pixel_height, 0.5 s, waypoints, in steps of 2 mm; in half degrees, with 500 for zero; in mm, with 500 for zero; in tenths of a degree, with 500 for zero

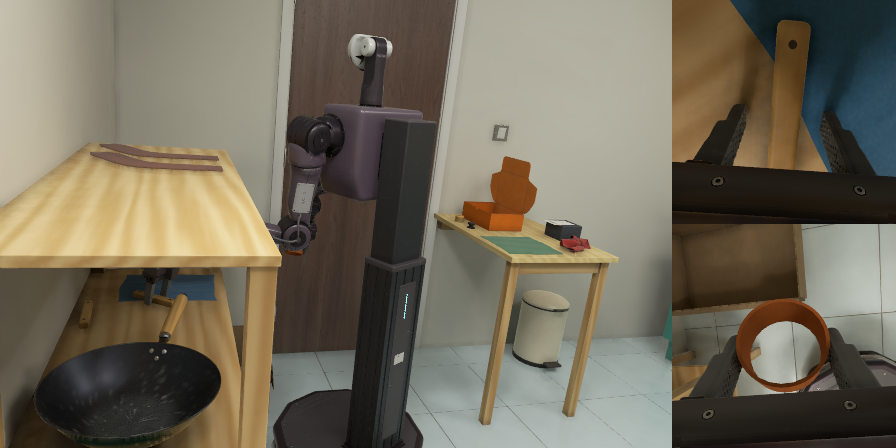R -106 628 1996, -24 93 28, 95 16 25, 66. L -468 640 1463, -20 98 8, 34 -1 94, 62. Base. Camera 1409, 2 25 97, 100 -9 0

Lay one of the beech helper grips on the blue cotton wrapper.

R293248391500500500497 L156295385500500500460 B500500500
